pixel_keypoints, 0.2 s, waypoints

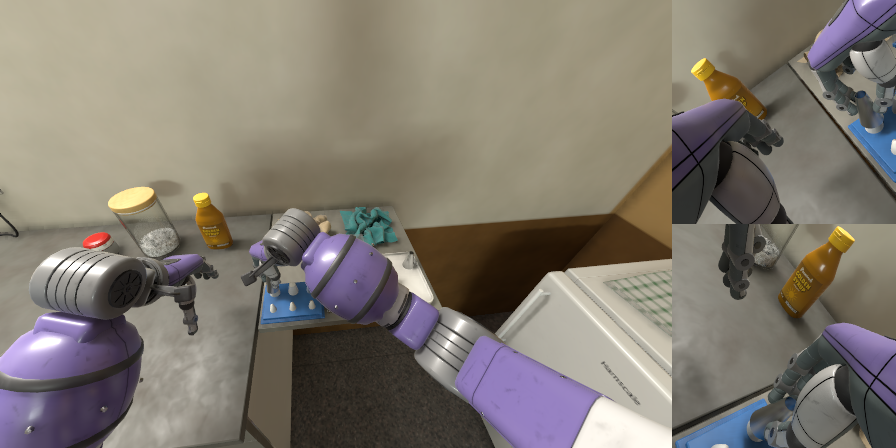R -149 125 563, 0 76 64, -66 -49 57, 14, tips 15 30 124, 24 60 126, 6 58 125, -10 42 58. L -257 143 475, 1 76 65, 10 64 -76, 96, tips 15 12 123, 21 -106 124, 4 -106 125, -13 -107 122. Base. Head -6 40. Camera 1431, 0 -76 -64

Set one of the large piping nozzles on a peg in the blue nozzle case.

R426532520438590525434582510t501507498i499496499m500498499r500500501 L340547500 B500500500 E499501
